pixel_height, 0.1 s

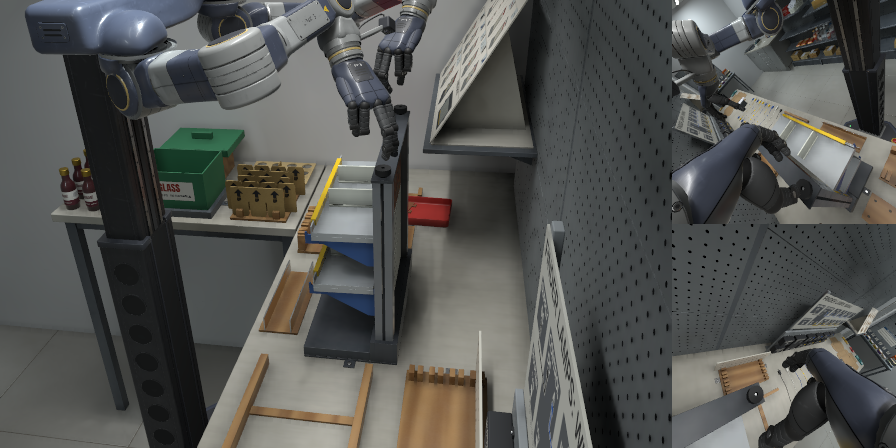R 47 445 1071, 0 100 0, 48 0 -88, 96, tips 15 -9 124, 24 101 125, 6 103 125, -10 40 66, -22 39 60. L 106 446 1387, 0 100 0, 60 0 80, 42, tips 15 -18 124, 24 -75 125, 6 -75 125, -10 -40 66, -21 -39 59. Base. Camera 912, -2 50 87, 100 4 0

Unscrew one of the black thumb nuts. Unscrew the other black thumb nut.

R374143459500510500476t500514501i500487500m500488500r500500500l500500500 L394085459500512500501t500500500i500500500m500500500r500500500l500500500 B500500500
